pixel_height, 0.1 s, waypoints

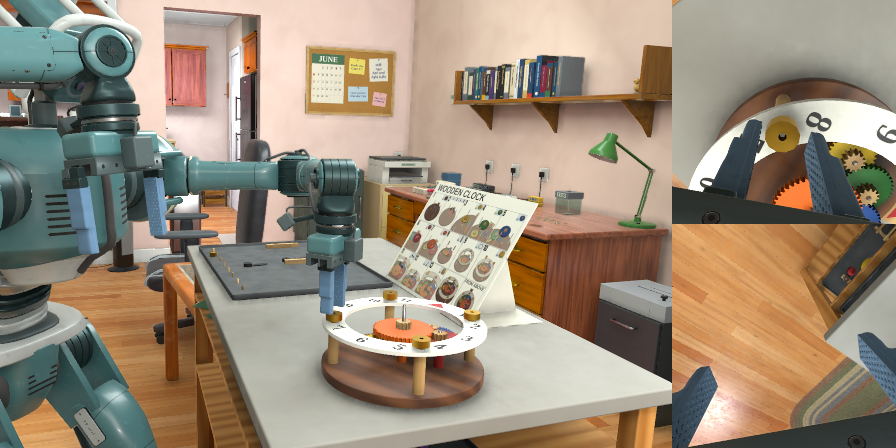R -249 142 690, 12 99 -4, 36 0 93, 110. L 3 300 939, 0 100 0, 43 0 90, 35. Base. Camera 424, 0 17 98, 100 -3 0

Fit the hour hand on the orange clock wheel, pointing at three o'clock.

R125233283 L316284141500466500500 B500500500
